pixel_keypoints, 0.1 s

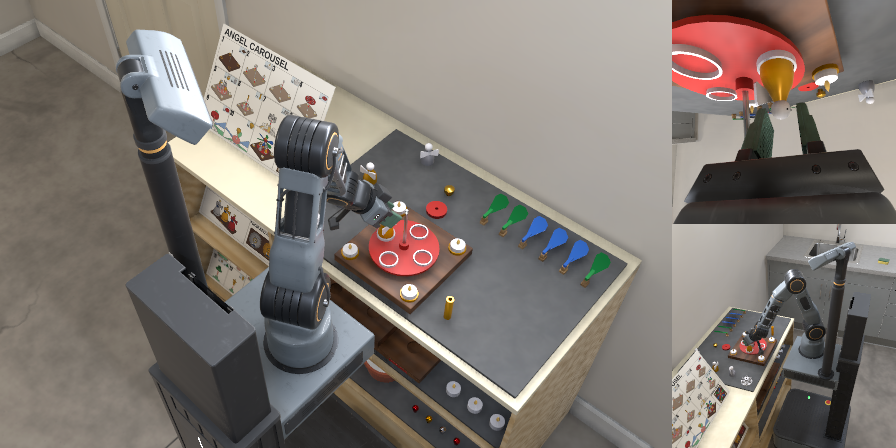R 127 -22 1727, 62 31 72, -37 -69 62, 31. Base. Camera 1421, -2 -65 -76

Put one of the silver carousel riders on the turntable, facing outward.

R522452494556490495547468495 B500500500
